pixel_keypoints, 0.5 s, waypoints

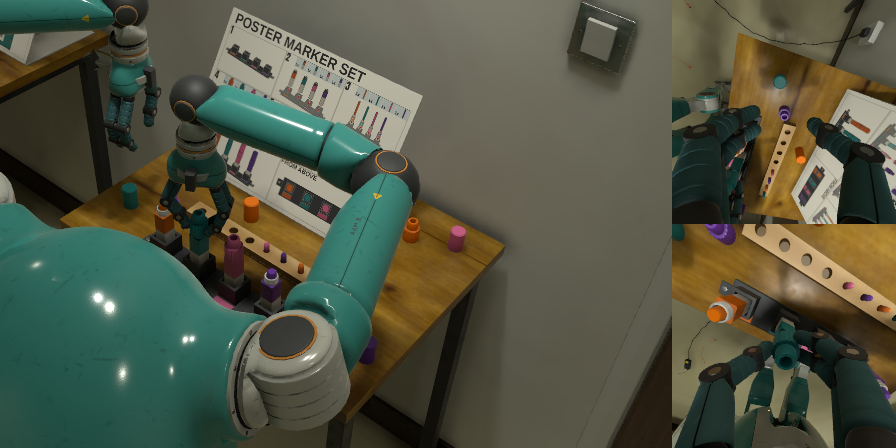R -220 -3 1389, -9 74 67, 99 14 -2, 20, tips 0 -19 145, 12 18 146, -12 18 146. L -335 -159 1469, -7 73 68, 39 -61 69, 51, tips 0 34 146, 12 -34 147, -12 -34 147. Base. Camera 1069, 7 -73 -67

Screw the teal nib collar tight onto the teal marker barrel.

R361408500346498495377494504t500494500i500505500m500505500 L296268500314341501289376499t500501500i500500500m500500500 B500500500
